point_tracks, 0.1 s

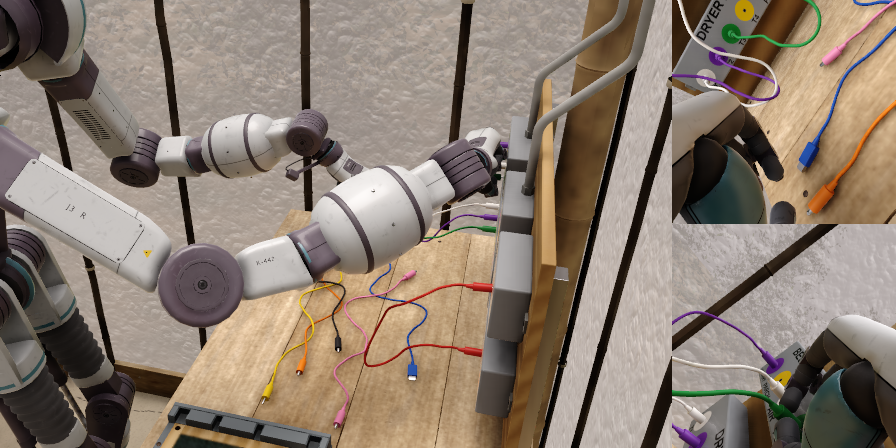R 309 -90 1308, 50 44 75, 19 -90 40, 0, tips 24 43 133, 28 70 136, 9 55 79. L 76 -21 1609, 21 65 73, -88 -19 43, 11, tips 24 -36 133, 26 -80 135, 9 -54 93. Base. Camera 872, 0 -85 -52
0: (473.3, 144.1, 1.219)
1: (494.4, 181.0, 1.304)
2: (495.4, 172.0, 1.312)
3: (0.024, 0.043, 0.133)
4: (0.028, 0.070, 0.136)
5: (0.009, 0.055, 0.079)
10: (357.5, 178.7, 1.522)
11: (361.2, 212.8, 1.616)
12: (373.0, 215.3, 1.602)
13: (0.024, -0.036, 0.133)
14: (0.026, -0.080, 0.135)
15: (0.009, -0.054, 0.093)
base: (0.000, 0.000, 0.000)

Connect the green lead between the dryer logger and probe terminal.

0: (472.7, 144.6, 1.219)
1: (493.8, 181.5, 1.305)
2: (494.8, 172.5, 1.313)
3: (0.024, 0.042, 0.133)
10: (357.6, 179.1, 1.522)
11: (361.2, 213.2, 1.616)
12: (373.0, 215.7, 1.602)
13: (0.024, -0.035, 0.133)
15: (0.008, -0.054, 0.093)
